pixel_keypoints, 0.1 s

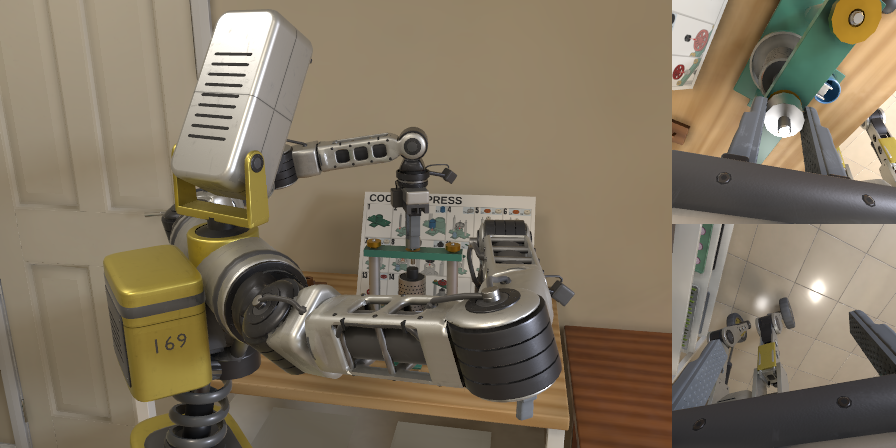R 222 224 948, 3 95 30, 37 27 -89, 110. L 164 34 1481, 3 95 30, 9 29 -95, 31. Base. Camera 720, -3 -95 -30

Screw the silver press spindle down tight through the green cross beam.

R663622500 L575439500577524503574515496 B500500500
